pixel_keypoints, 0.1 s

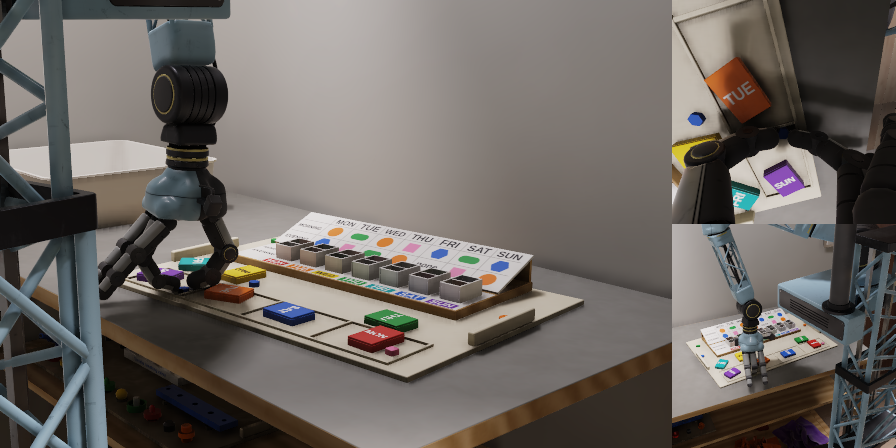R -221 92 1358, -6 98 19, -87 4 -49, 9, tips 0 -18 158, 30 124 157, 0 15 160, -30 121 160. Camera 1199, 0 -98 -22

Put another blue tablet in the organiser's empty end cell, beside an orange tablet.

R350471500354593499341594502t500502499i500493506m500496498r500498502
